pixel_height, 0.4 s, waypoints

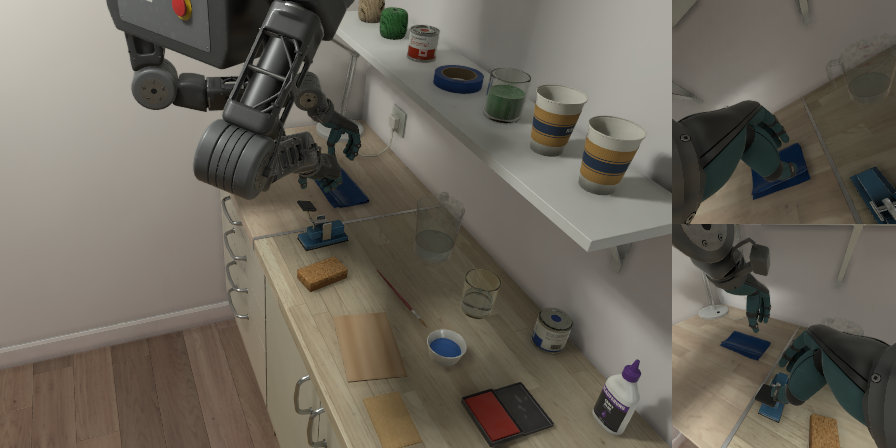R -12 752 1246, -24 87 43, 87 -1 49, 33, tips 15 23 124, 21 70 126, 4 70 125, -12 71 122. L 61 770 1413, 0 100 -1, -87 0 -49, 34, tips 15 -22 125, 21 -71 125, 4 -72 125, -12 -72 122. Base. Camera 958, 3 57 82, 100 -6 0

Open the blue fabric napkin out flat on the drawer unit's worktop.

R312181206500500500501t500500500i500500500m500500500r500500500 L341156188500500500499t500500500i500500501m500500500r500500500 B530551450
